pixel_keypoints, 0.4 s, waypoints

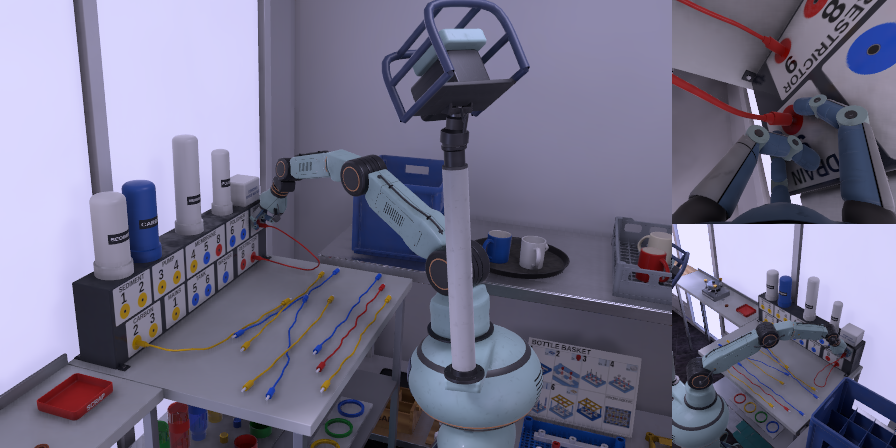R -250 0 2262, -43 68 59, -84 -54 1, 36, tips 0 28 102, 26 6 142, -24 3 141. Base. Camera 889, 2 -94 -33

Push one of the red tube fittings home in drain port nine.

R438461500433506500416491500t500500501i500503504m493519507 B500500500
